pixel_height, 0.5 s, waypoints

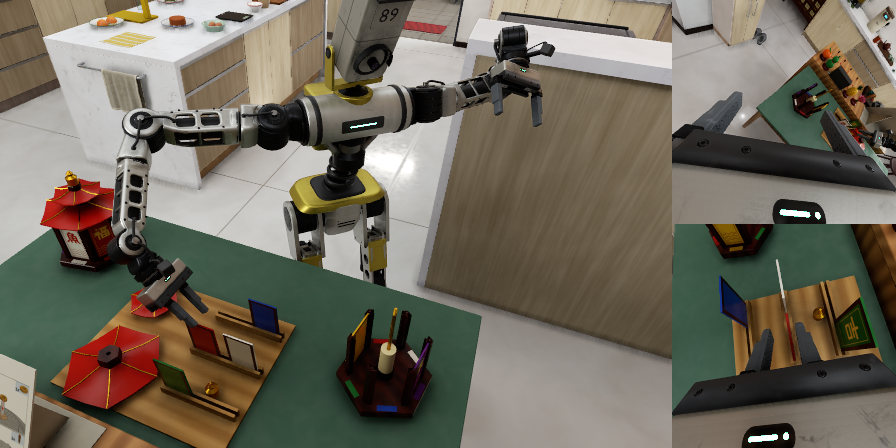R -284 792 639, 63 74 -23, -35 0 -94, 32. L 447 457 984, -2 59 -81, -92 -32 -21, 110. Base. Camera 953, 2 63 77, 100 -3 0

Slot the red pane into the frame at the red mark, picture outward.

R201325126500501500500 B500500500
